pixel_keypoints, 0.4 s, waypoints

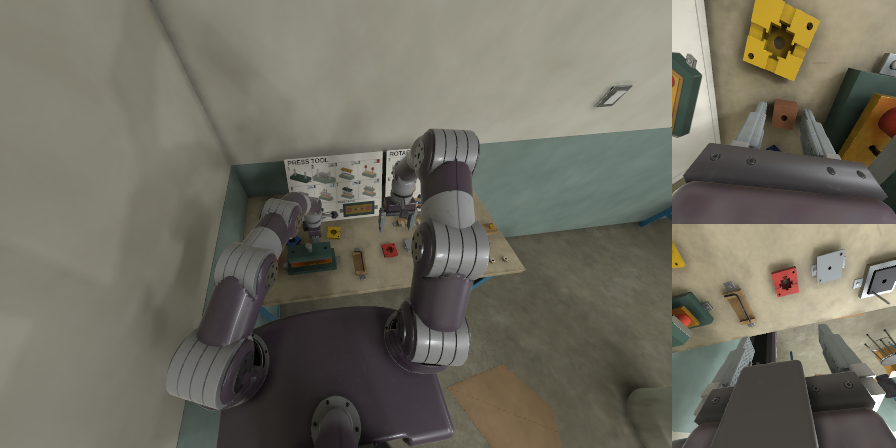R 216 10 816, 4 74 67, 100 -8 4, 94. L -89 59 1001, 1 56 83, 13 82 -56, 48. Camera 881, 0 -57 -82

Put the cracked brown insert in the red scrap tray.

R563463500542505500574501500 L477495500480521514480516487
